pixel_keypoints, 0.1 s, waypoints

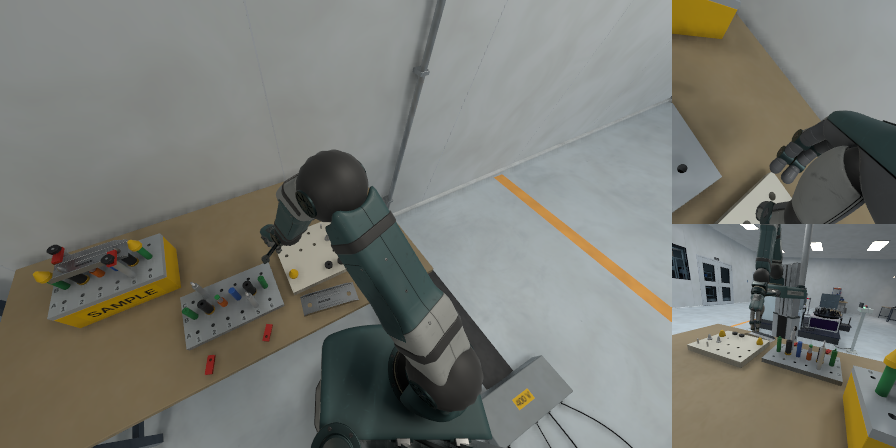R -220 81 874, -1 58 82, -68 -60 42, 29, tips 15 25 124, 24 69 125, 7 69 125. Base. Head 0 54. Camera 898, 0 -59 -81

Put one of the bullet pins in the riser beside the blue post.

R462489555469527545462510553t500500500i500501500m500501500 B500500500 E498500
